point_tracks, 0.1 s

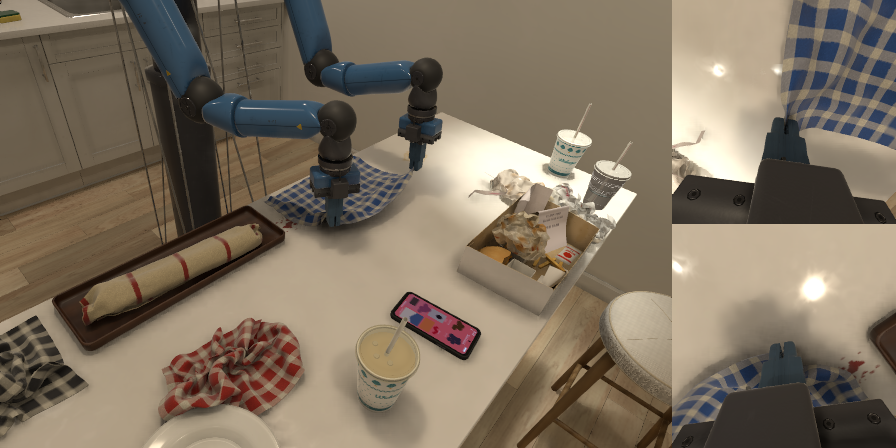R -6 -12 946, -3 81 58, -96 13 -24, 3. L 205 -153 1112, 0 83 56, -81 -33 49, 3. Base. Camera 1560, 9 -77 -63
0: (334.1, 168.6, 0.877)
1: (337.4, 216.8, 0.949)
2: (327.4, 218.2, 0.944)
10: (420.0, 118.0, 1.045)
11: (411.1, 162.1, 1.118)
12: (419.0, 164.4, 1.107)
base: (0.000, 0.000, 0.000)

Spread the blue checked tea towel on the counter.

0: (334.7, 163.0, 0.867)
1: (339.4, 212.4, 0.938)
2: (329.1, 214.5, 0.931)
10: (421.1, 115.0, 1.042)
11: (412.4, 159.8, 1.113)
12: (420.7, 162.1, 1.101)
